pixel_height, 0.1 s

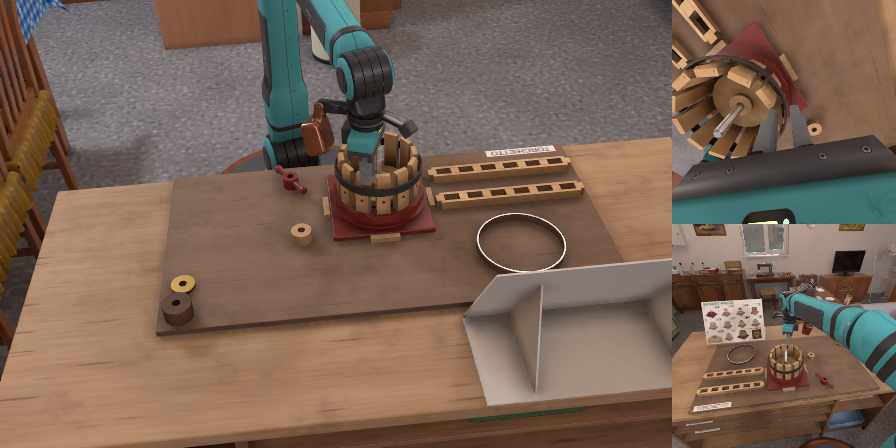R 23 885 1141, 1 100 3, -26 3 -96, 19. Camera 1049, -3 66 75, 100 4 0

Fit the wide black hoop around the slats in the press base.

R367173165500500500501
